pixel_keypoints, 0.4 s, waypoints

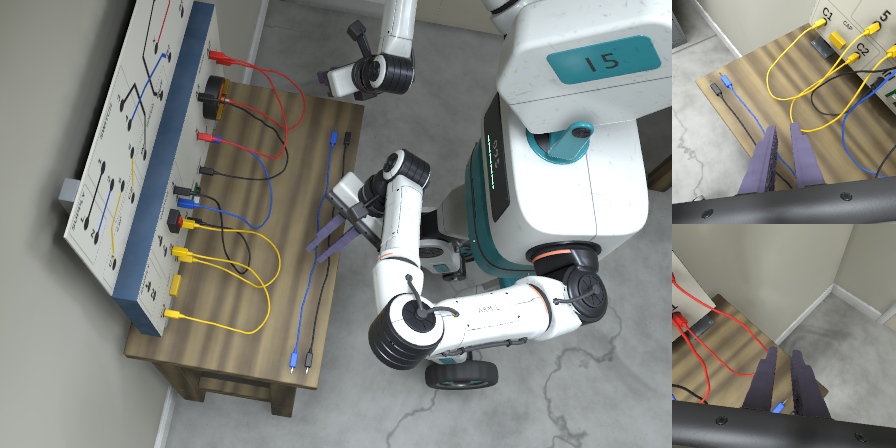R -13 -298 1506, -42 -17 89, 87 -35 34, 19. L -32 48 1386, -57 51 65, -71 -70 -7, 18. Camera 1464, 7 -35 -93

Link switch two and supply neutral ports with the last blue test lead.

R518346535501330540519331534 L490577516462643507480654506
